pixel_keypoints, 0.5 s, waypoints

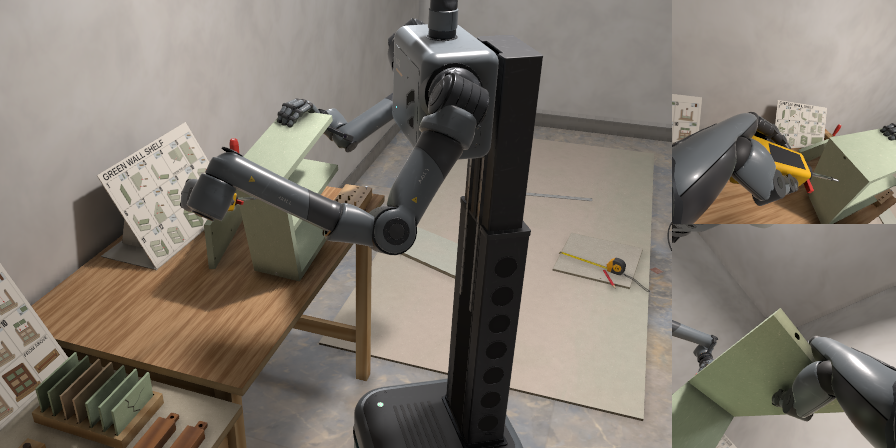R -122 -258 1960, -60 56 -57, -10 -76 -64, 11, tips 17 32 123, 25 59 124, 6 60 124, -14 60 121. L -252 -56 1582, 36 14 92, 90 20 -38, 35, tips 15 -21 123, 26 -72 125, 6 -73 125, -15 -69 121. Base. Camera 1092, -1 -88 -48

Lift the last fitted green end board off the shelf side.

R489336529462363523462354528t511552464i497469482m500484491r501491497 L352487537391475535376470531t510445469i497534487m500521493r499508498 B500500500
